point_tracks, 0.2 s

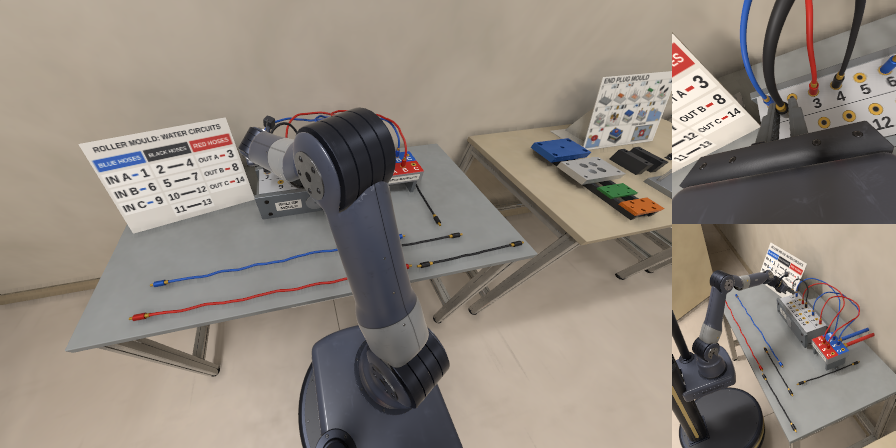R -210 -207 741, -13 -12 98, 98 -14 11, 15. Base. Head -11 50. Camera 1425, 0 -64 -77
0: (265.1, 153.8, 0.623)
1: (266.1, 160.9, 0.739)
2: (277.0, 159.7, 0.743)
base: (0.000, 0.000, 0.000)
head: (-0.200, 0.881)

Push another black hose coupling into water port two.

0: (271.1, 153.1, 0.655)
1: (272.4, 159.4, 0.771)
2: (278.5, 158.7, 0.774)
